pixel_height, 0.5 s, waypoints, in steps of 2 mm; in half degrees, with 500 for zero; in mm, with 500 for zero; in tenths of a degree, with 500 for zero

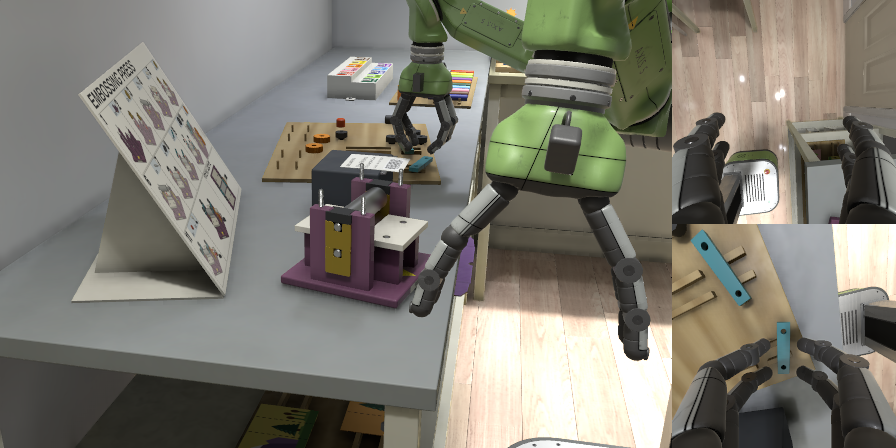R 161 369 1355, 0 100 0, 91 0 -42, 29, tips 18 -22 147, 18 23 147, -18 22 146, -18 -22 147. L 139 260 487, -13 97 -21, -96 -7 28, 126, tips 18 74 147, 18 -74 147, -18 -74 147, -18 74 147. Base. Camera 1229, 0 36 93, 100 0 0

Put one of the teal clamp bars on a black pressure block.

R421157415500497500501t500500500i500500500m500500500r500500500 L526312485 B500500500
